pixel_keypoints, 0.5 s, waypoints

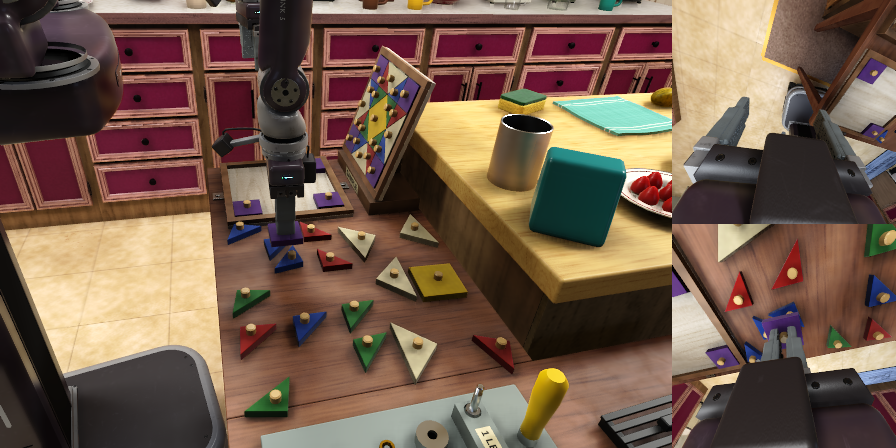R -81 -1 767, -4 84 55, 18 55 -82, 12. L -188 -383 1108, -4 83 56, 42 52 -74, 94. Base. Camera 502, 5 -83 -55

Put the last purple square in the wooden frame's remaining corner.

R415330683419416662419425678 L415168500426262500411243500 B500500500
